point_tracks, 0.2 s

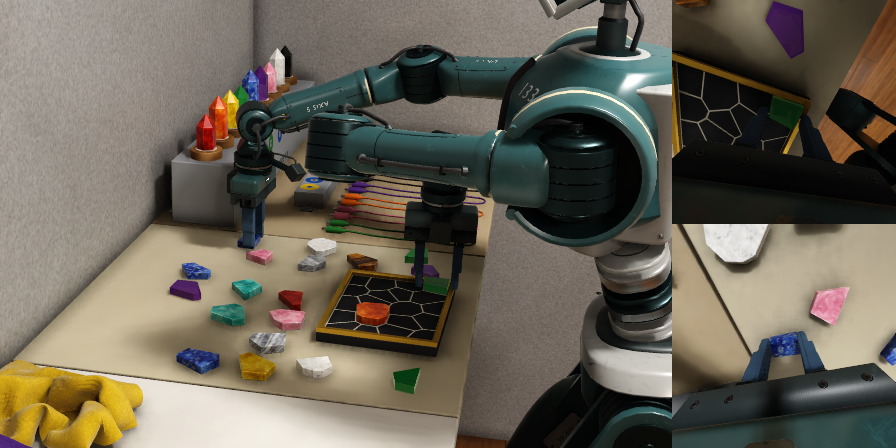R -147 19 1904, -4 93 36, -26 34 -90, 36. L 160 87 1700, -4 94 35, 99 7 -9, 45. Base. Camera 715, 3 -94 -35
0: (253.0, 169.6, 1.861)
1: (257.4, 228.4, 1.930)
2: (247.0, 239.4, 1.879)
10: (441.2, 206.9, 1.658)
11: (456.4, 279.8, 1.697)
12: (415.4, 276.7, 1.702)
base: (0.000, 0.000, 0.000)

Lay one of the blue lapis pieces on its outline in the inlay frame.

0: (252.9, 169.1, 1.862)
1: (256.8, 228.6, 1.927)
2: (247.6, 238.2, 1.882)
10: (441.3, 206.6, 1.658)
11: (459.3, 279.8, 1.696)
12: (412.6, 276.3, 1.703)
